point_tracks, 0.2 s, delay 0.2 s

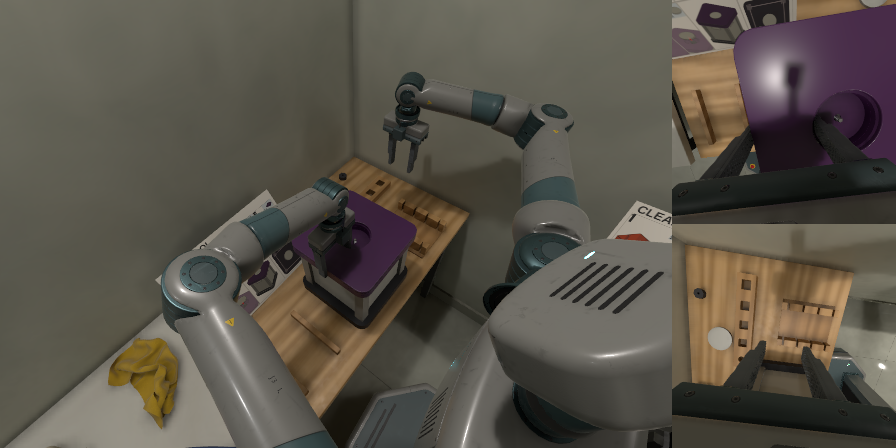R 214 -198 1059, 6 62 78, 77 47 -43, 60. L -2 101 906, 5 62 78, 63 -63 45, 94. Base. Camera 1018, -5 -62 -79
0: (403.8, 132.4, 0.965)
1: (389.5, 158.2, 1.077)
2: (410.4, 167.8, 1.042)
10: (331.7, 233.4, 0.812)
11: (346.7, 245.3, 0.932)
12: (321.0, 272.8, 0.880)
base: (0.000, 0.000, 0.000)

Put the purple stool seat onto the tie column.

0: (403.8, 132.4, 0.965)
1: (389.5, 158.2, 1.076)
2: (410.4, 167.8, 1.041)
10: (331.8, 235.6, 0.816)
11: (345.9, 247.7, 0.934)
12: (322.6, 273.0, 0.888)
